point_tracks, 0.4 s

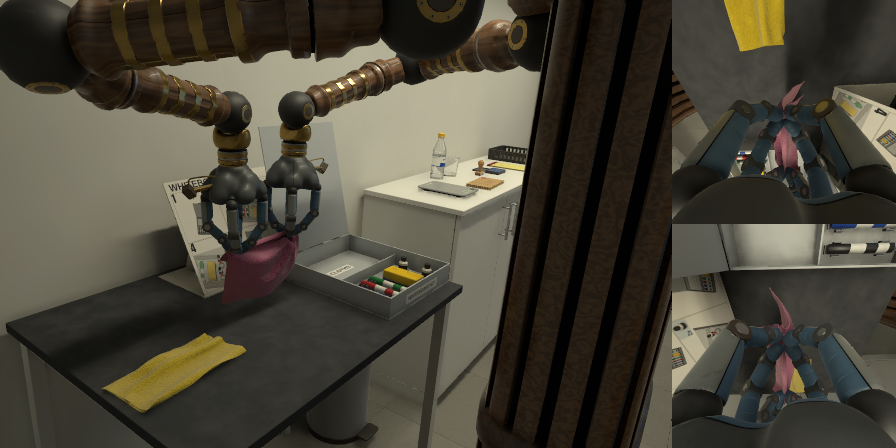R -112 15 1196, -8 96 27, 10 28 -96, 9, tips 0 -16 175, 10 1 172, 1 13 174, -12 -1 173. L -213 48 1072, -3 94 33, -99 1 -10, 5, tips 0 12 176, 12 -3 174, 1 -12 175, -12 1 175. Base. Camera 560, 6 -95 -30
0: (291.3, 180.0, 1.164)
1: (288.2, 227.6, 1.209)
2: (288.4, 231.1, 1.182)
3: (0.000, -0.016, 0.175)
4: (0.010, 0.001, 0.172)
5: (0.001, 0.013, 0.174)
6: (-0.012, -0.001, 0.173)
10: (233.3, 191.4, 1.032)
11: (229.6, 245.4, 1.071)
12: (241.4, 245.2, 1.074)
13: (0.000, 0.012, 0.176)
14: (0.012, -0.003, 0.174)
15: (0.001, -0.012, 0.175)
16: (-0.012, 0.001, 0.175)
base: (0.000, 0.000, 0.000)

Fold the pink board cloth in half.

0: (278.0, 167.2, 1.164)
1: (275.4, 215.8, 1.205)
2: (275.6, 218.0, 1.186)
3: (0.000, -0.004, 0.168)
4: (-0.004, 0.000, 0.163)
5: (0.000, -0.005, 0.162)
6: (0.005, 0.000, 0.163)
10: (218.3, 177.4, 1.026)
11: (216.1, 232.3, 1.065)
12: (225.7, 232.1, 1.067)
13: (0.000, -0.002, 0.167)
14: (-0.008, 0.000, 0.161)
15: (0.000, 0.009, 0.161)
16: (0.008, 0.000, 0.160)
